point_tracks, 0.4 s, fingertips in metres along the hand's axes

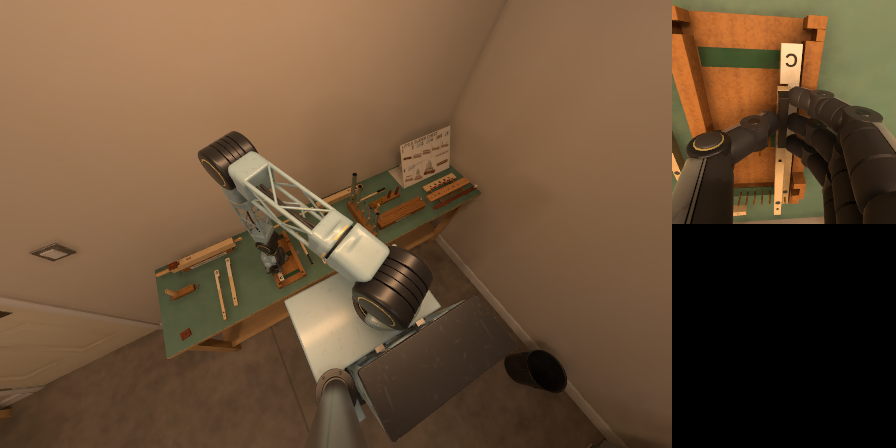R -318 222 1209, -7 54 84, -88 37 -31, 5, tips 0 -16 175, 30 12 178, 0 12 178, -30 12 178. Base. Camera 1227, 0 -51 -86
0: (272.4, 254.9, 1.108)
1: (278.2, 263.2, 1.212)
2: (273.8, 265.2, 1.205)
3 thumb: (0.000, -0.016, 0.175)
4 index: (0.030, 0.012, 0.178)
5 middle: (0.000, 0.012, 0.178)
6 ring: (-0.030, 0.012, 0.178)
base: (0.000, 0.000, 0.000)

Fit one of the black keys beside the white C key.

0: (273.0, 255.6, 1.116)
1: (278.3, 264.0, 1.220)
2: (274.7, 265.6, 1.214)
3 thumb: (0.000, 0.002, 0.167)
4 index: (0.030, 0.002, 0.174)
5 middle: (0.000, 0.003, 0.175)
6 ring: (-0.030, 0.002, 0.174)
